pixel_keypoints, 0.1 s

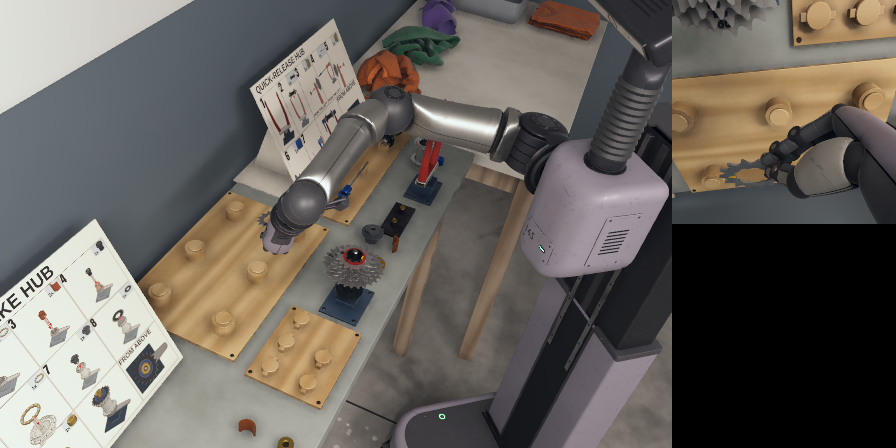R -113 3 1261, -28 -32 90, -24 94 26, 0, tips 11 36 103, 20 41 105, 5 49 103, -8 36 47. Base. Camera 1816, 10 -75 -66

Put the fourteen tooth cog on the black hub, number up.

R450536489449496493446510493t510527484i495483490m499489494r500500500 B500500500
